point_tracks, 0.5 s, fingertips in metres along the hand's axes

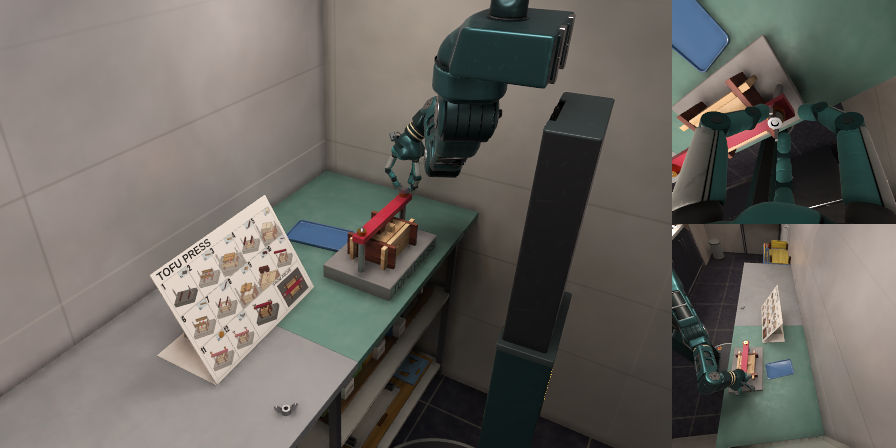R 215 -125 1710, 1 85 52, 100 3 -6, 38, tips 0 -28 152, 24 14 152, -23 13 152. Base. Camera 1001, -1 -85 -53
0: (407.8, 145.8, 1.648)
1: (395.8, 181.9, 1.712)
2: (414.9, 182.4, 1.709)
3 thumb: (0.000, -0.028, 0.152)
4 index: (0.024, 0.014, 0.152)
5 middle: (-0.023, 0.013, 0.152)
base: (0.000, 0.000, 0.000)

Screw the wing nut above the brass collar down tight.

0: (408.9, 146.4, 1.645)
1: (401.4, 181.7, 1.714)
2: (411.5, 183.7, 1.702)
3 thumb: (0.000, -0.020, 0.149)
4 index: (0.014, 0.008, 0.148)
5 middle: (-0.013, 0.007, 0.148)
